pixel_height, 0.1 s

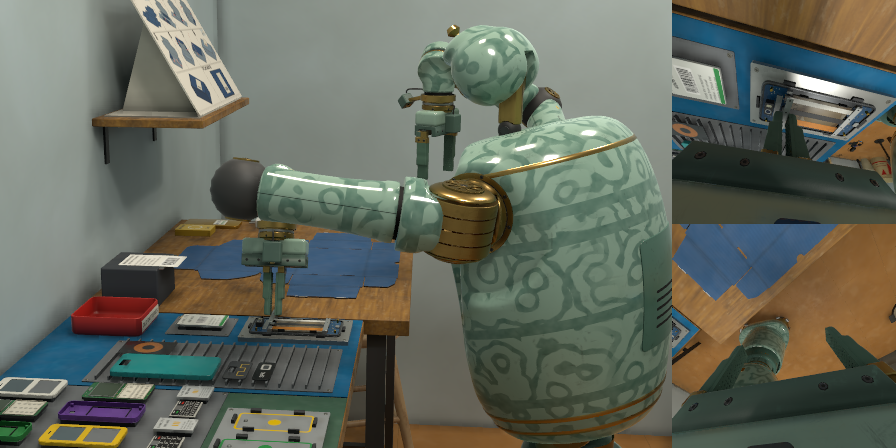R 205 315 1849, 0 100 0, 52 0 85, 110. L -106 508 1530, -3 94 -34, 100 0 -9, 7. Base. Camera 548, 0 23 97, 100 -1 0

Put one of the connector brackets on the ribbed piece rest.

R435168232 L268304047500495500493 B500500500
